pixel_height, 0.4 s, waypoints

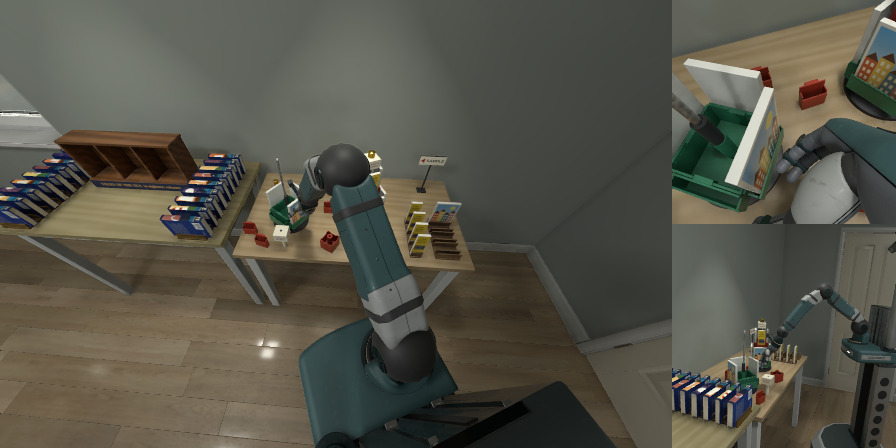R -171 720 649, -68 73 5, 59 52 62, 48, tips 15 15 124, 21 79 125, 4 78 125. Base. Head -19 50. Camera 873, 0 77 64, 100 0 0

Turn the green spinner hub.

R297224073489531511499t500499500i501500500m500500500 B500500500 E500500
